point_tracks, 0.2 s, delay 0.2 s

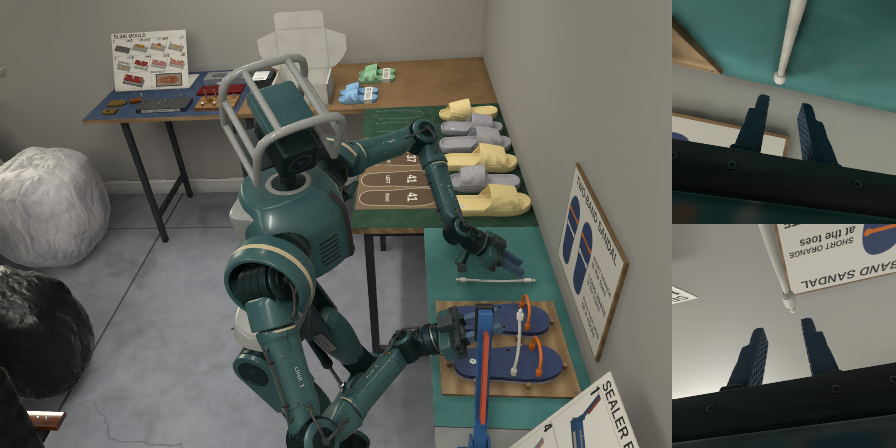R 336 205 1151, 86 -35 -38, 10 -60 79, 36. L 506 119 1510, 86 47 19, 15 -59 79, 30. Base. Camera 1088, -9 -80 -60
0: (440.9, 335.4, 1.197)
1: (495.4, 329.9, 1.129)
2: (492.0, 310.4, 1.174)
10: (482.4, 245.6, 1.487)
11: (516.3, 259.9, 1.530)
12: (518.5, 271.7, 1.490)
base: (0.000, 0.000, 0.000)

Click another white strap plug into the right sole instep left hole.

0: (446.6, 335.0, 1.200)
1: (501.2, 328.7, 1.134)
2: (497.6, 309.8, 1.179)
10: (485.5, 248.7, 1.486)
11: (519.2, 262.7, 1.529)
12: (521.6, 274.6, 1.489)
